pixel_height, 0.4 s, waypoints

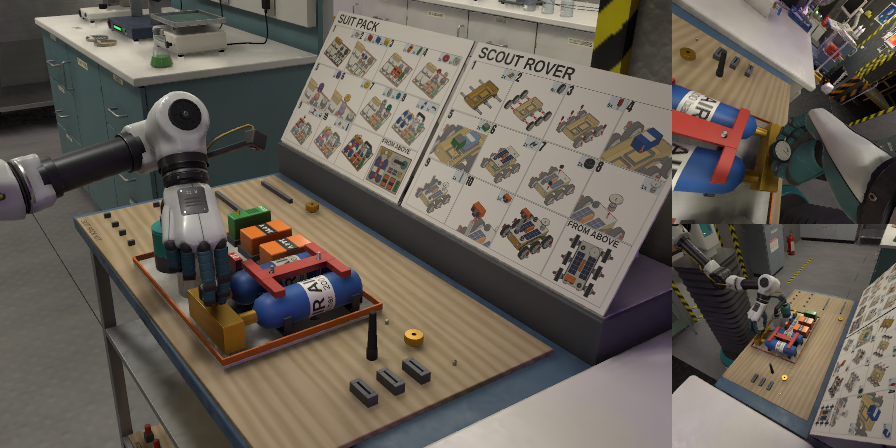R -165 470 826, 0 100 0, 31 0 -95, 28, tips 14 24 124, 24 68 125, 6 67 125, -10 43 56, -22 42 51. Base. Camera 535, 0 42 91, 100 0 0

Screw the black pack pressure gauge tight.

R211286067500498500501t500498500i500501500m500502500r500500500l501499501 B500500500
